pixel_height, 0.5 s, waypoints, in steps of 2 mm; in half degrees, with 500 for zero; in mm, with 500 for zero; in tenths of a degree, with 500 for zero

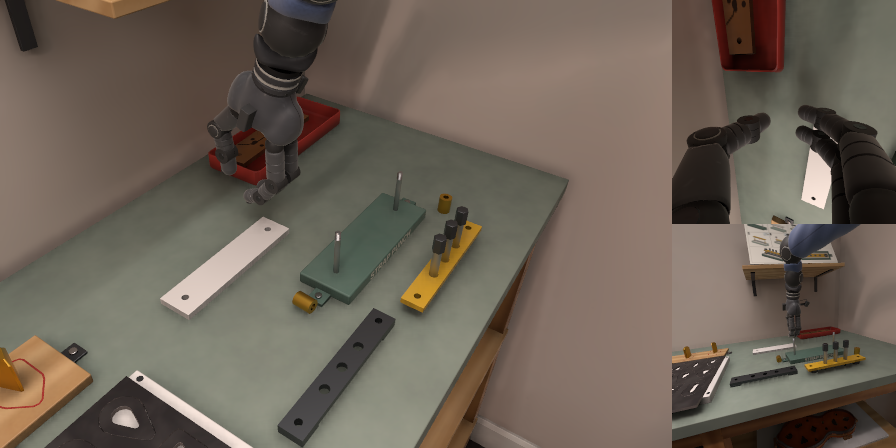R -118 472 701, -29 94 19, 78 35 -51, 35, tips 0 -30 177, 15 28 178, -15 27 178. Base. Camera 1403, 2 62 78, 100 -4 0

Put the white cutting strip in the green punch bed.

R216226457492501489499t500500500i500500500m500501500 B500500500
